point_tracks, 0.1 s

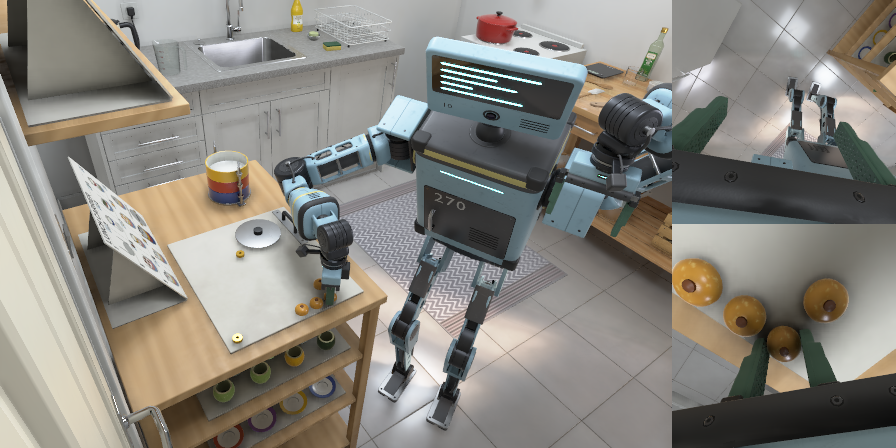R -15 192 1293, -6 79 62, 7 -61 79, 33. L 481 -12 930, -6 79 61, -85 -37 39, 110. Base. Camera 970, 6 -79 -62
0: (332.0, 261.2, 1.219)
1: (328.7, 301.1, 1.272)
2: (330.2, 286.8, 1.314)
10: (607.0, 163.8, 0.856)
11: (547.8, 205.1, 0.955)
12: (617.5, 229.3, 0.905)
base: (0.000, 0.000, 0.000)

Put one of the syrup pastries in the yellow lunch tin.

0: (331.9, 254.6, 1.207)
1: (328.7, 294.7, 1.261)
2: (330.1, 281.3, 1.301)
10: (607.1, 163.8, 0.856)
11: (547.8, 205.1, 0.955)
12: (617.6, 229.3, 0.905)
